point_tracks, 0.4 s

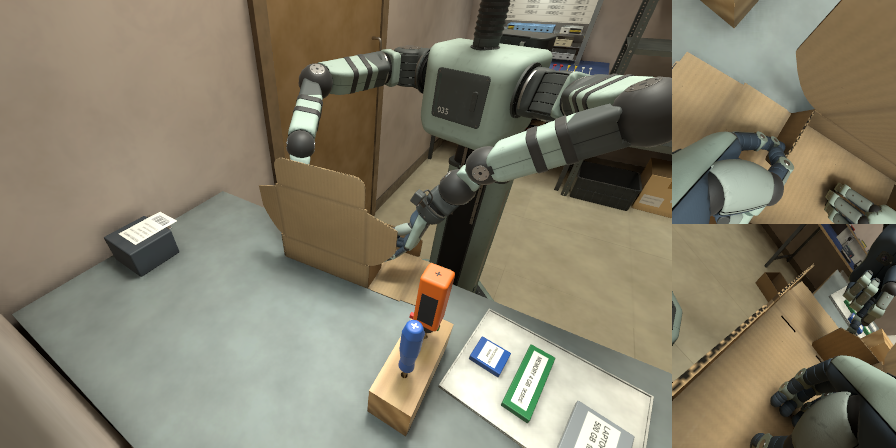R -6 53 878, -2 79 62, 82 36 -44, 26, tips 13 20 105, 17 59 105, 4 60 106, -10 59 102. L 102 28 771, -83 2 55, -15 -97 -19, 0, tips 28 -66 80, 24 -94 102, 5 -33 54, -9 -32 50. Base. Camera 1391, -2 -79 -61
0: (333.3, 205.7, 0.804)
1: (325.6, 239.9, 0.888)
2: (340.0, 246.8, 0.867)
3: (0.013, 0.020, 0.105)
4: (0.017, 0.059, 0.105)
5: (0.004, 0.060, 0.106)
6: (-0.010, 0.059, 0.102)
10: (431.4, 235.1, 0.705)
11: (379.0, 230.8, 0.770)
12: (380.0, 239.3, 0.773)
13: (0.028, -0.066, 0.080)
14: (0.024, -0.094, 0.102)
15: (0.005, -0.033, 0.054)
16: (-0.009, -0.032, 0.050)
base: (0.000, 0.000, 0.000)

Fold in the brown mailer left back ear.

0: (333.7, 209.1, 0.809)
1: (324.6, 241.7, 0.896)
2: (340.8, 249.9, 0.873)
3: (0.013, 0.020, 0.104)
4: (0.017, 0.069, 0.107)
5: (0.004, 0.061, 0.107)
10: (404.9, 235.2, 0.712)
11: (355.0, 230.5, 0.775)
12: (355.9, 239.0, 0.778)
14: (0.023, -0.092, 0.102)
